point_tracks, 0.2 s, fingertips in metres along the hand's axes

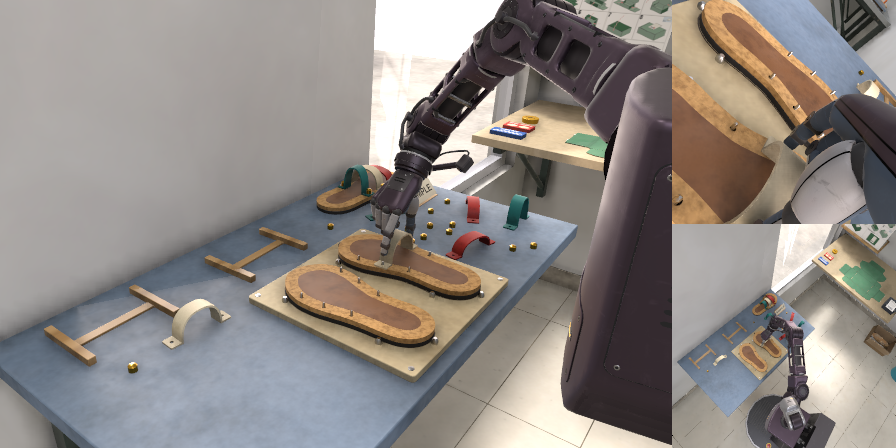R 103 29 986, -3 90 43, -61 32 -73, 46, tips 13 -1 105, 13 79 105, 5 37 56, -8 35 50, -18 34 45. Base. Camera 513, 2 -90 -44
0: (401.9, 173.3, 0.934)
1: (406.4, 233.6, 1.010)
2: (385.6, 247.0, 0.962)
3 thumb: (0.013, -0.001, 0.105)
4 index: (0.013, 0.079, 0.105)
5 middle: (0.005, 0.037, 0.056)
6 ring: (-0.008, 0.035, 0.050)
7 little: (-0.018, 0.034, 0.045)
base: (0.000, 0.000, 0.000)

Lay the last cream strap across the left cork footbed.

0: (402.0, 166.1, 0.929)
1: (406.6, 227.2, 1.005)
2: (385.5, 240.6, 0.956)
4 index: (0.013, 0.080, 0.105)
5 middle: (0.005, 0.037, 0.061)
6 ring: (-0.008, 0.034, 0.053)
7 little: (-0.018, 0.033, 0.048)
